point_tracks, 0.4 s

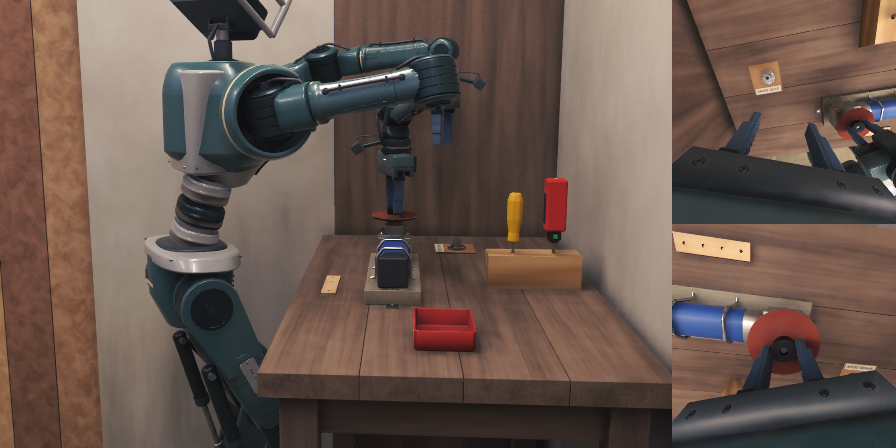R 131 -39 1836, 0 98 19, -27 -18 95, 32. L 257 -204 1983, 1 98 18, -45 16 -88, 62. Base. Camera 448, 0 -98 -18
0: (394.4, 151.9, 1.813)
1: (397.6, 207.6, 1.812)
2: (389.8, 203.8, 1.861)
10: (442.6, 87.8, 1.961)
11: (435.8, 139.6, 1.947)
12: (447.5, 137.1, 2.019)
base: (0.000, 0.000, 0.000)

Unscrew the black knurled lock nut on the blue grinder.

0: (394.1, 152.0, 1.813)
1: (402.8, 206.2, 1.829)
2: (384.7, 205.2, 1.844)
10: (442.7, 87.9, 1.961)
11: (435.8, 139.7, 1.947)
12: (447.5, 137.2, 2.019)
